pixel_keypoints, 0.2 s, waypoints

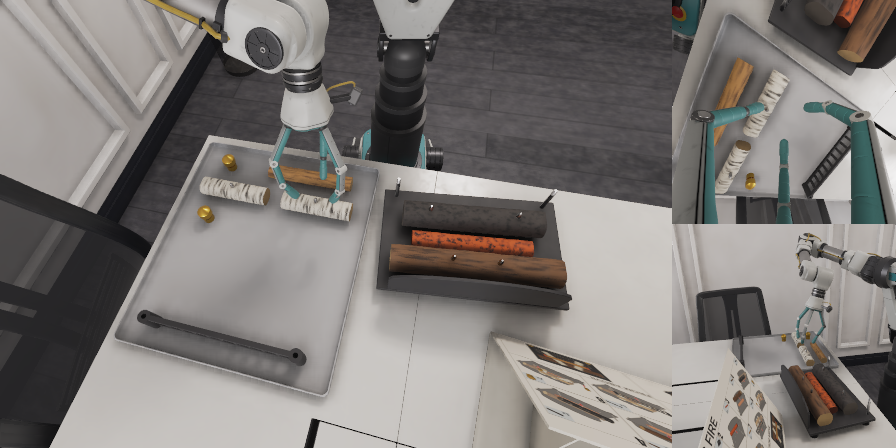R -36 -68 694, 6 70 71, -25 70 -67, 70, tips 0 -41 200, 35 20 200, -36 21 199. Base. Camera 694, -7 -46 -89

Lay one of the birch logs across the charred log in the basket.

R470377522481426528467476533t500500500i500500500m500500500 B500500500
